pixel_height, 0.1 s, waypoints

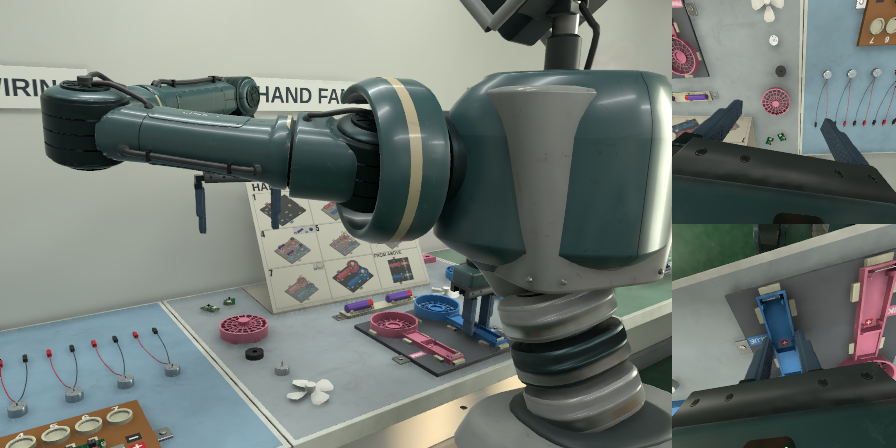R 267 390 918, -4 100 6, -84 0 -54, 31. L -161 184 859, 0 100 1, -95 0 -30, 110. Base. Camera 417, 0 21 98, 100 -1 0

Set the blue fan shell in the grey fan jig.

R475326025500500500497 L239222233500500500500 B500500500
